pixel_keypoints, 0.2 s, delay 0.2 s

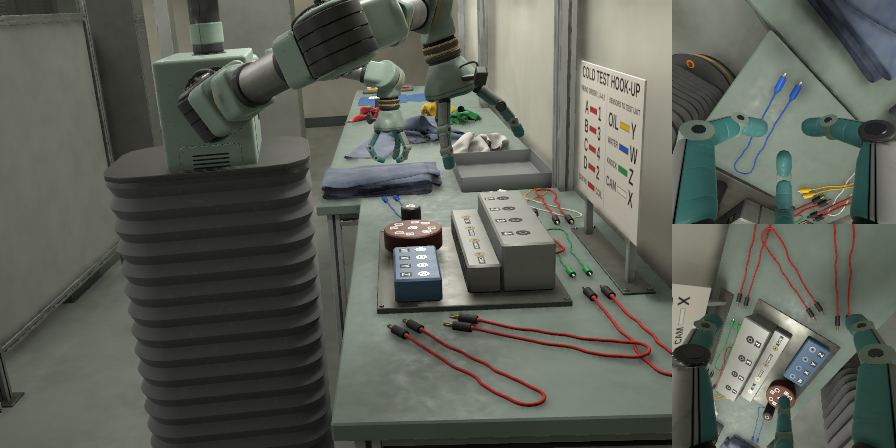R 228 -135 1201, 33 91 26, -94 29 20, 142, tips 0 -82 147, 71 41 147, -71 41 147. L 161 -179 2019, 8 95 29, 37 -30 88, 41, tips 0 30 134, 24 -14 133, -24 -13 133. Base. Camera 561, -8 -95 -29

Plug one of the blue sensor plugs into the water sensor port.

R612280500679359500586402500t500500500i500500500m500500500 L554371509558429508553436511t500499499i498501500m501500500 B500500500
